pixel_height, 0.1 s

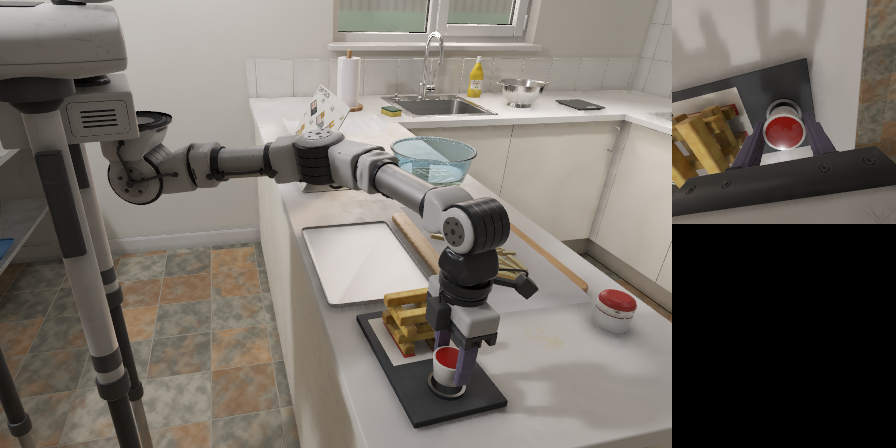R 181 483 523, 1 100 0, 28 0 -96, 51. Base. Camera 542, 1 45 89, 100 -3 0

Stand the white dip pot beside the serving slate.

R450366049500500500497 B500500500
